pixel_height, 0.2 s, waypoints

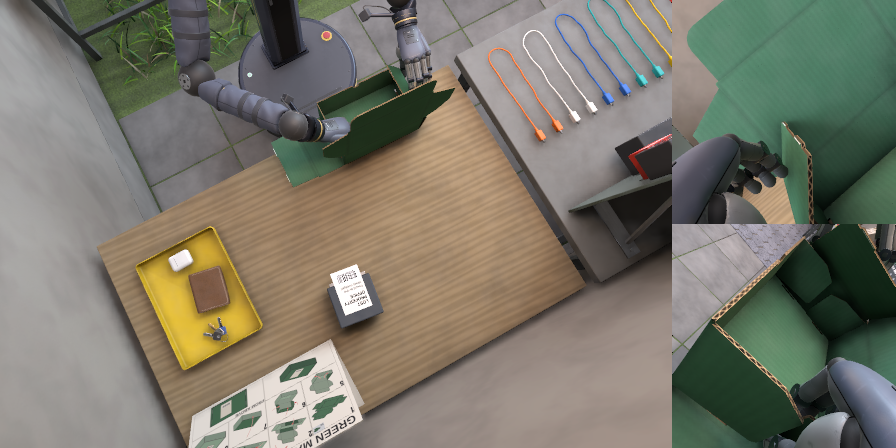R 5 1156 422, 14 98 -17, 89 -5 45, 0, tips 19 41 123, 22 53 125, 5 51 124, -12 50 120, -27 50 109. L 197 1076 567, 15 85 -50, -21 53 82, 74, tips 12 -1 124, 21 -91 125, 4 -91 125, -13 -91 122, -28 -93 108. Base. Camera 1174, 0 99 15, 100 0 0

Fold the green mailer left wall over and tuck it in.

R338143002500500502500t500525487i498485493m500495497r500500500l500500500 L408084097500516498498t504498500i500500500m500500500r500499500l500500500
